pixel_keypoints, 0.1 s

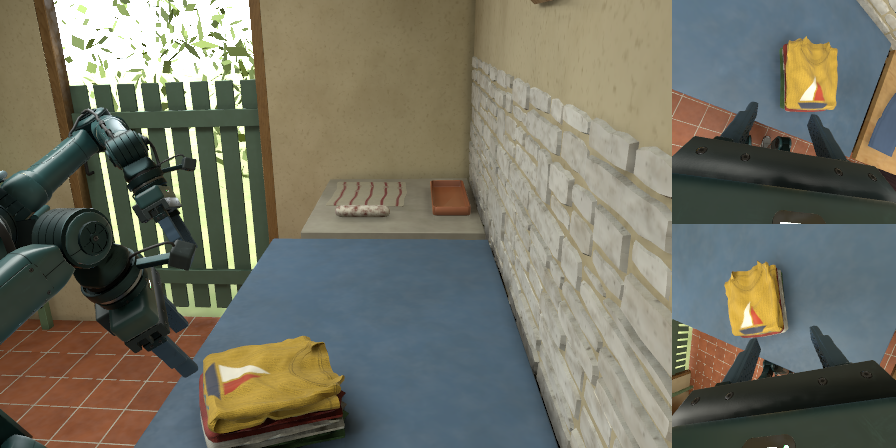R -198 154 732, 37 67 64, 35 54 -76, 70. L -282 42 1073, 51 86 7, 7 5 -100, 70. Base. Camera 1449, -4 -95 -32

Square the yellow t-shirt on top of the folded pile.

done
